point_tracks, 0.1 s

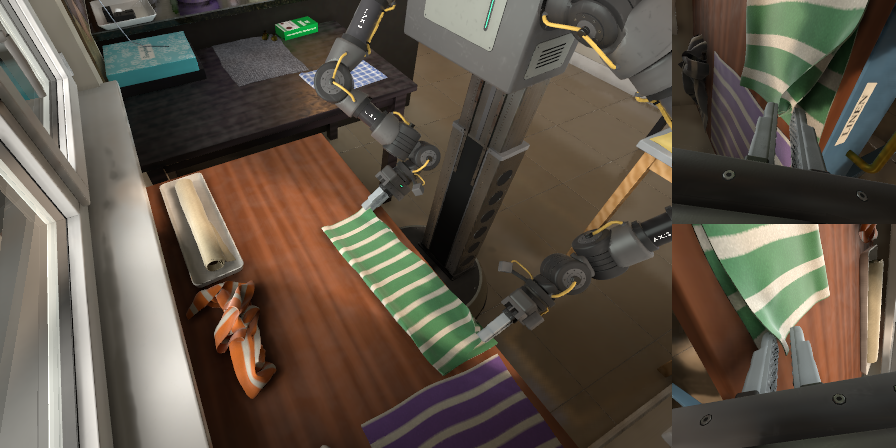R 93 -50 1070, -72 67 18, -51 -33 -80, 14. L 326 243 816, -72 67 18, 51 33 80, 14. Camera 1606, -1 -65 -76
0: (399.0, 176.5, 1.048)
1: (370.1, 207.7, 1.083)
2: (364.9, 203.4, 1.056)
10: (529.2, 299.3, 0.794)
11: (486.0, 335.0, 0.829)
12: (483.1, 333.6, 0.802)

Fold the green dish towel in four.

0: (399.1, 176.5, 1.048)
1: (370.1, 207.7, 1.083)
2: (364.9, 203.4, 1.056)
10: (529.1, 299.5, 0.794)
11: (486.0, 335.2, 0.830)
12: (483.0, 333.8, 0.803)
